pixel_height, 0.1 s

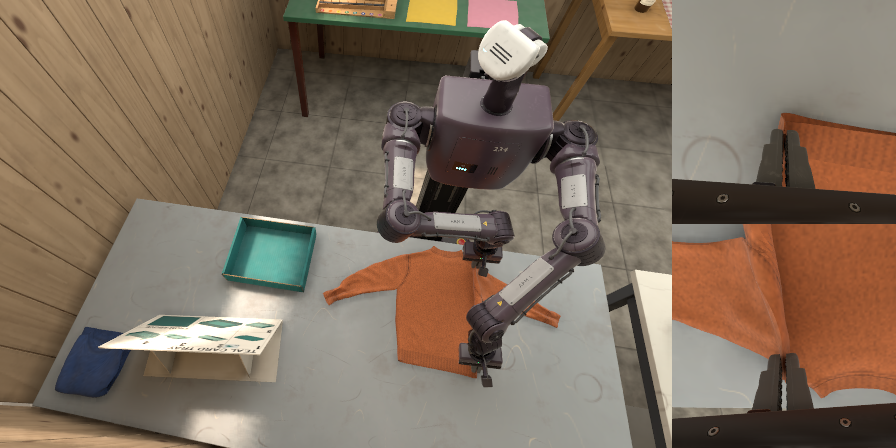R 441 1174 469, 10 99 -2, -98 10 17, 4. L 389 1193 143, 15 96 -23, -97 18 15, 3. Base. Camera 1231, -2 88 47, 100 3 0

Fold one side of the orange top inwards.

R469263052500500496502 L472367036495499495502 B500500500
